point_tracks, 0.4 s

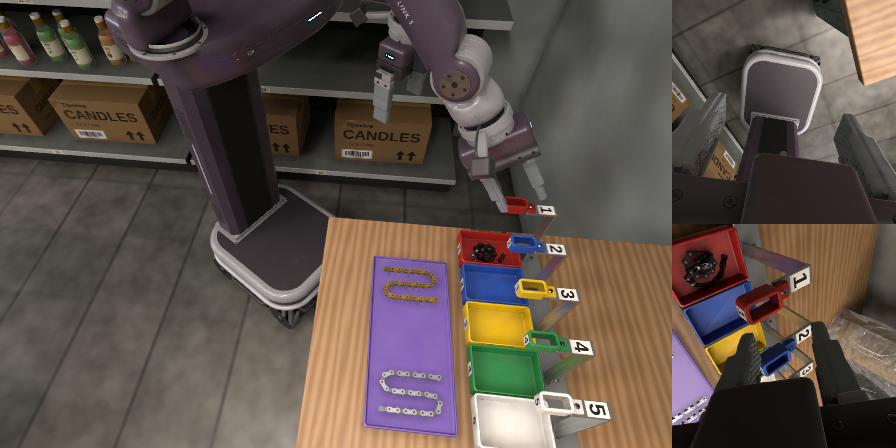R 280 -44 609, 56 66 50, 81 -32 -49, 45. L 114 -224 724, 0 58 81, -64 62 -45, 94. Camera 1450, 0 -59 -81
0: (490.3, 132.9, 0.549)
1: (497.3, 201.6, 0.625)
2: (541.8, 186.5, 0.593)
10: (407.7, 35.0, 0.627)
11: (379.1, 114.8, 0.699)
12: (415.2, 84.2, 0.750)

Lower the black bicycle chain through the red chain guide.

0: (489.5, 100.8, 0.514)
1: (480.7, 183.7, 0.602)
2: (563.5, 153.2, 0.546)
10: (407.4, 34.8, 0.627)
11: (379.0, 114.7, 0.699)
12: (415.0, 84.2, 0.750)
